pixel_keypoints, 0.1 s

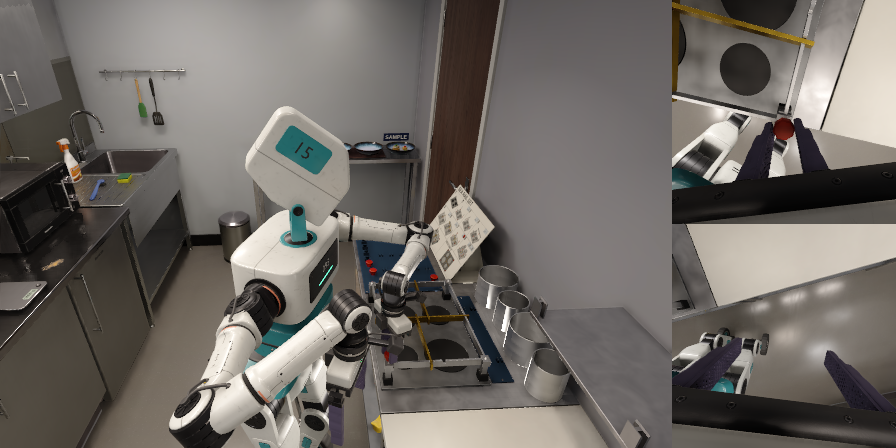R 27 381 846, 1 88 47, -35 45 -82, 128. L 159 388 1224, 1 88 47, 42 42 -80, 31. Base. Camera 1046, -1 -88 -47

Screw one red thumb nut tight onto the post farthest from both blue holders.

L554647501555700504549686498 B500500500
